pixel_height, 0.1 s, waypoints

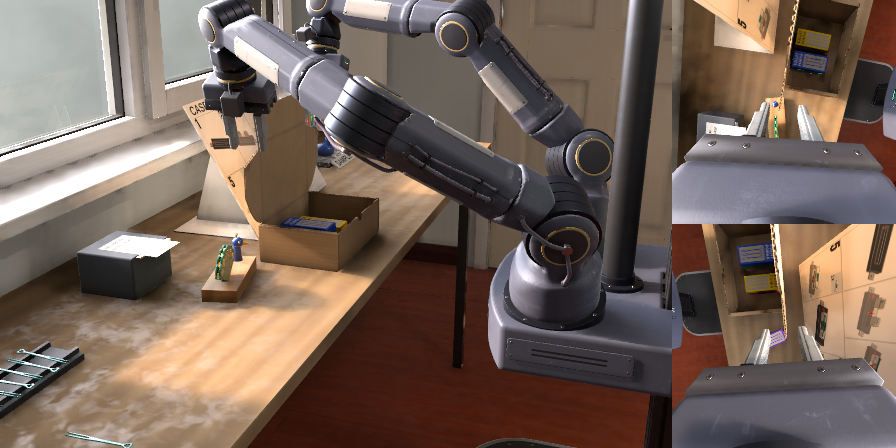R -45 323 1685, -12 95 -30, -93 0 36, 40. L -153 313 1378, 7 93 35, 97 3 -26, 40. Base. Camera 553, 0 32 95, 100 1 0

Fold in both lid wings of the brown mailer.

R315112230500500500500 L245144234497507499500 B500499500
